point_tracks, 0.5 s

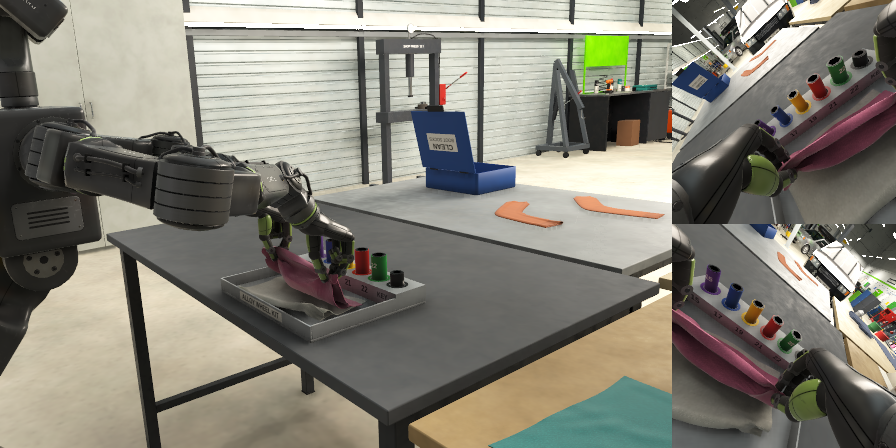R -12 98 1126, 6 97 24, 80 -19 56, 0, tips 19 38 125, 21 54 124, 4 52 123, -10 40 66, -21 39 59. L -130 65 1288, 7 97 25, -81 20 -55, 0, tips 19 -39 125, 21 -54 125, 4 -51 122, -10 -40 66, -21 -39 60. Base. Camera 439, -5 -97 -23
0: (324.8, 213.2, 1.097)
1: (324.5, 274.9, 1.120)
2: (333.0, 272.4, 1.132)
3: (0.019, 0.038, 0.125)
4: (0.021, 0.054, 0.124)
5: (0.004, 0.052, 0.123)
6: (-0.010, 0.040, 0.066)
7: (-0.021, 0.039, 0.059)
10: (270.5, 199.5, 1.259)
11: (272.0, 253.6, 1.283)
12: (279.8, 251.5, 1.294)
13: (0.019, -0.039, 0.125)
14: (0.021, -0.054, 0.125)
15: (0.004, -0.051, 0.122)
16: (-0.010, -0.040, 0.066)
17: (-0.021, -0.039, 0.060)
base: (0.000, 0.000, 0.000)

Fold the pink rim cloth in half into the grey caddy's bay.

0: (302.0, 239.4, 1.075)
1: (302.0, 301.7, 1.099)
2: (310.8, 298.9, 1.110)
3: (0.019, 0.042, 0.124)
4: (0.021, 0.050, 0.123)
5: (0.005, 0.050, 0.122)
7: (-0.022, 0.039, 0.059)
10: (250.2, 222.0, 1.237)
11: (251.9, 276.6, 1.261)
12: (260.0, 274.3, 1.272)
13: (0.019, -0.042, 0.124)
14: (0.021, -0.050, 0.123)
15: (0.005, -0.050, 0.122)
16: (-0.010, -0.040, 0.065)
17: (-0.021, -0.039, 0.059)
